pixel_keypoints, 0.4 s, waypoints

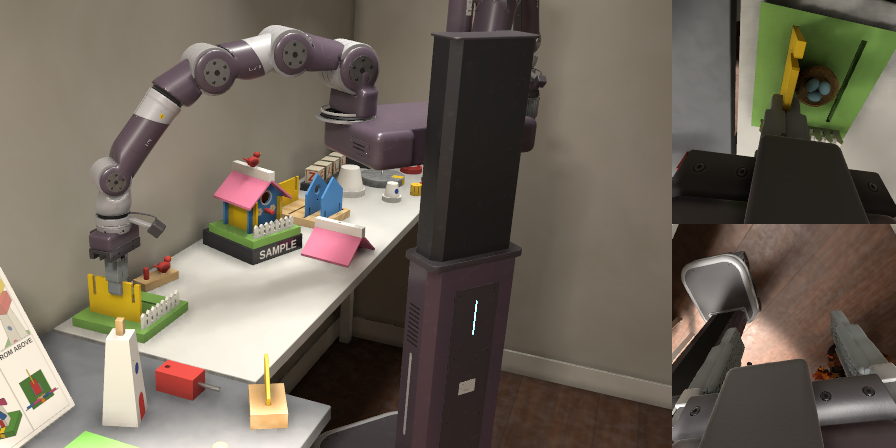R 490 -273 2098, -4 94 35, 86 -15 49, 94. L -426 123 1506, -4 94 35, 36 -31 88, 5. Base. Camera 734, 4 -94 -34

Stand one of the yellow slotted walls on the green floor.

R683283500662352500693347500 L279507501290586506276600494 B500500500
